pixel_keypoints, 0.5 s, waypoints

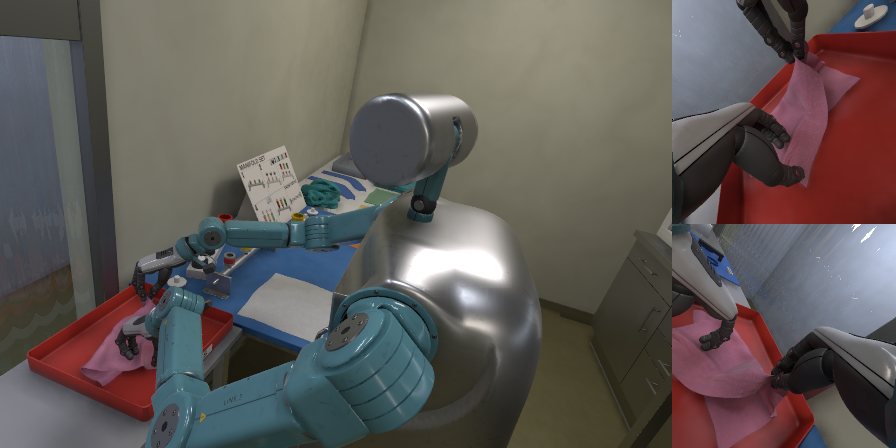R -469 175 961, -41 87 30, -84 -22 -50, 0, tips 14 39 125, 22 50 125, 4 49 127. L -434 297 877, -20 88 42, 93 30 -20, 41, tips 15 -16 125, 21 -73 125, 4 -72 125. Base. Camera 724, 17 -89 -41

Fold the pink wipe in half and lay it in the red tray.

R324543500t506536482i497479489m500487492 L304631502314699504297688500t500491500i500506501m500510500 B500500500
